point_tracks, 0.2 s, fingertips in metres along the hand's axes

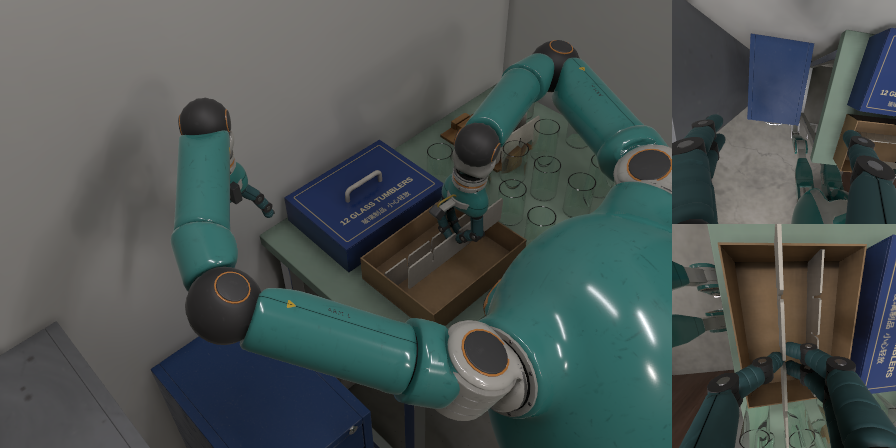R 226 19 1406, -1 63 78, -67 -59 46, 0, tips 0 -8 144, 12 7 146, -12 6 146. L -168 18 1248, 8 69 72, 70 -55 45, 126, tips 0 75 145, 12 -74 147, -12 -74 147. Base. Camera 1968, -8 -69 -72
0: (465.6, 190.5, 1.312)
1: (460.2, 236.3, 1.401)
2: (452.2, 229.9, 1.410)
3 thumb: (0.000, -0.008, 0.144)
4 index: (0.012, 0.007, 0.146)
5 middle: (-0.012, 0.006, 0.146)
10: (219.3, 180.6, 1.162)
11: (266.1, 209.9, 1.281)
12: (198.5, 258.9, 1.215)
13 thumb: (0.000, 0.075, 0.145)
14 index: (0.012, -0.074, 0.147)
15 middle: (-0.012, -0.074, 0.147)
base: (0.000, 0.000, 0.000)

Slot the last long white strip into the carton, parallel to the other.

0: (464.1, 193.5, 1.320)
1: (459.6, 239.6, 1.407)
2: (451.6, 233.4, 1.417)
3 thumb: (0.000, 0.004, 0.138)
4 index: (0.012, -0.003, 0.141)
5 middle: (-0.012, -0.004, 0.141)
